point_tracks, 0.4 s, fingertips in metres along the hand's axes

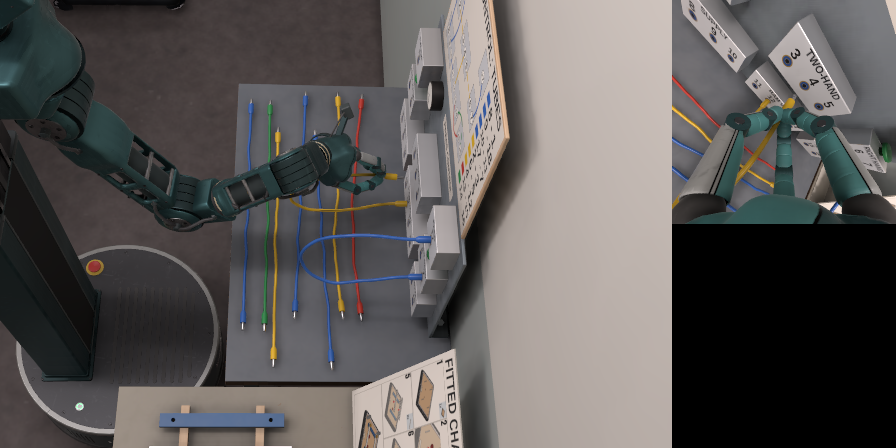R 79 -97 1626, 75 19 64, 33 72 -61, 0, tips 0 -9 153, 3 2 152, -8 5 153. Base. Camera 2428, 6 -45 -89
0: (329.4, 157.2, 1.550)
1: (374.7, 168.8, 1.633)
2: (378.5, 176.0, 1.620)
3 thumb: (0.000, -0.009, 0.153)
4 index: (0.003, 0.002, 0.152)
5 middle: (-0.008, 0.005, 0.153)
base: (0.000, 0.000, 0.000)

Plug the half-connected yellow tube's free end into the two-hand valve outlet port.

0: (336.7, 155.3, 1.545)
1: (380.6, 164.9, 1.631)
2: (386.7, 176.3, 1.612)
3 thumb: (0.000, 0.009, 0.143)
4 index: (-0.015, -0.009, 0.138)
5 middle: (0.014, -0.008, 0.138)
